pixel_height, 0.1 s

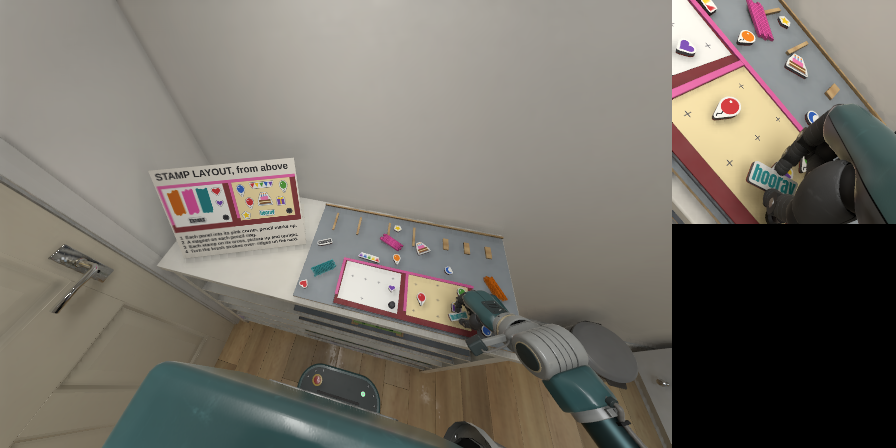R 329 624 153, 0 100 0, -8 0 100, 6, tips 16 33 124, 16 62 125, 7 45 63, -10 42 56, -22 42 51. Base. Head 14 54. Camera 697, 0 81 59, 100 0 0

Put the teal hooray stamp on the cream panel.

R449313066500535499494t501508498i501492498m500500500r500500500l500500500 B500500500
